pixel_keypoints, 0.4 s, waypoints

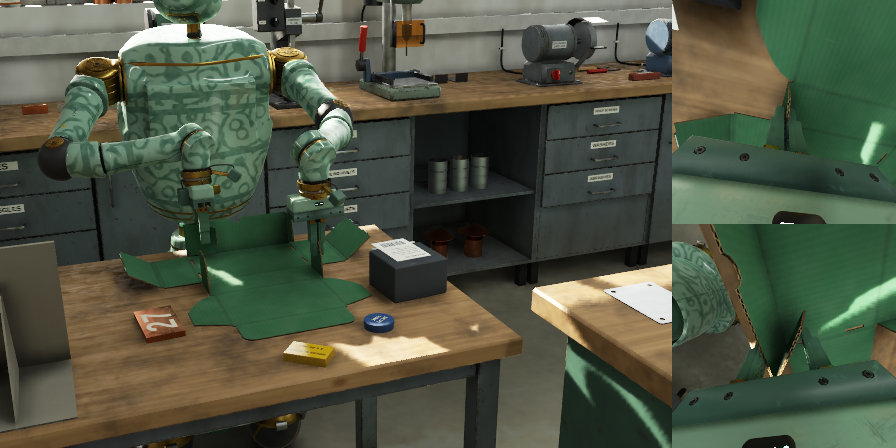R -300 28 1808, 6 98 21, 35 18 -92, 44. L -40 53 1694, 3 95 32, -93 14 -33, 3. Base. Camera 644, -2 -95 -32

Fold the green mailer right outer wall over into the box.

R355397466353472472368481473 L478454501476536501484535500
